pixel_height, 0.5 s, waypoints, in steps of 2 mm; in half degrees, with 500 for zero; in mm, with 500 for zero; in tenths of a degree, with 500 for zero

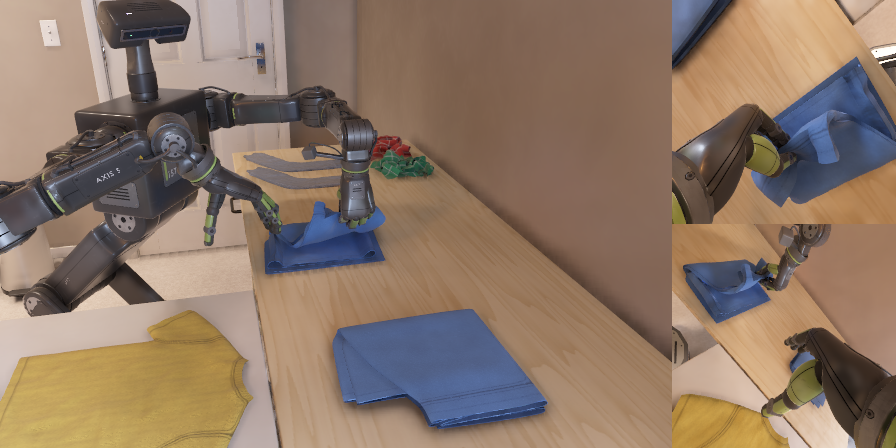R -180 439 945, 0 100 -1, 86 0 52, 96, tips 15 -12 123, 21 106 124, 4 106 125, -13 107 122, -28 104 102. L 10 544 1236, -15 74 66, -15 -68 72, 4, tips 16 -28 124, 21 -48 125, 5 -47 125, -13 -47 122, -28 -48 109. Base. Camera 1423, -1 41 91, 100 2 0

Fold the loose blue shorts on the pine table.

R239231492t500500500i500500500m500500499r500500500l501500500 L346240418515500502496t503465485i497520489m500511494r500500500l500500500 B500500500
